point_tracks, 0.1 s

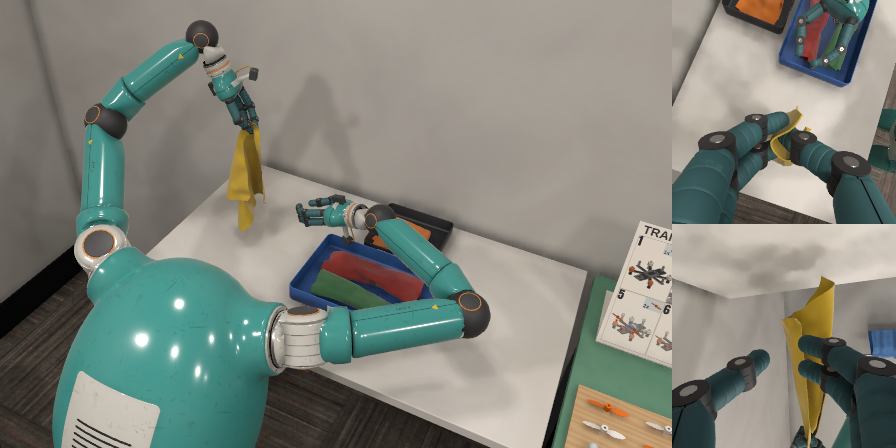R -69 -42 1605, -72 -14 68, -65 46 -60, 23, tips 0 -21 146, 12 20 147, -12 19 147. L -208 -233 1552, 38 78 49, -14 58 -80, 0, tips 0 3 146, 12 -4 148, -12 -3 146. Base. Camera 1163, 5 -77 -64
0: (342.3, 212.5, 1.524)
1: (312.9, 202.4, 1.618)
2: (301.2, 210.1, 1.592)
3: (0.000, -0.021, 0.146)
4: (0.012, 0.020, 0.147)
5: (-0.012, 0.019, 0.147)
10: (225.1, 81.7, 1.493)
11: (247.4, 127.9, 1.544)
12: (249.5, 124.1, 1.560)
13: (0.000, 0.003, 0.146)
14: (0.012, -0.004, 0.148)
15: (-0.012, -0.003, 0.146)
base: (0.000, 0.000, 0.000)

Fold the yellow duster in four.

0: (335.9, 213.5, 1.528)
1: (309.2, 201.9, 1.625)
2: (296.9, 208.9, 1.601)
3: (0.000, -0.021, 0.145)
4: (0.012, 0.019, 0.147)
10: (225.1, 81.9, 1.492)
11: (248.4, 127.1, 1.547)
12: (249.7, 123.3, 1.563)
13: (0.000, -0.024, 0.128)
14: (0.012, 0.020, 0.134)
15: (-0.012, 0.018, 0.135)
